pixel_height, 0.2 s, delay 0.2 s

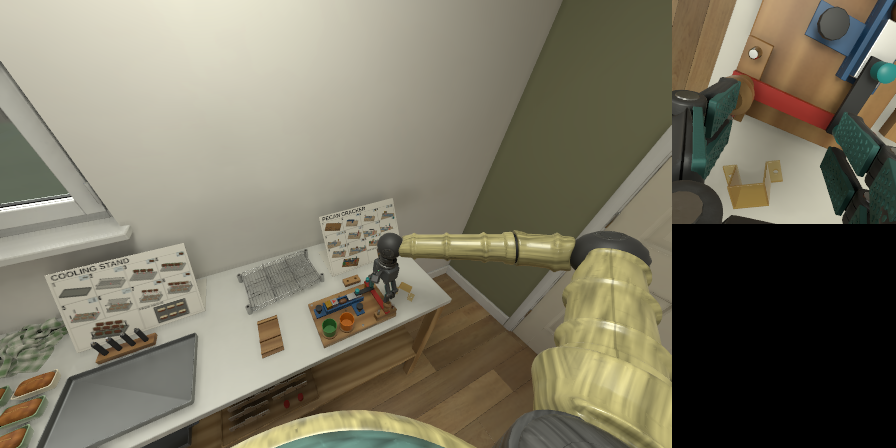R 179 732 554, -1 100 0, -53 0 85, 75. Base. Camera 863, 0 60 80, 100 0 0

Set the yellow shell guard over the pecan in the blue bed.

R399278131500475499500 B500500500
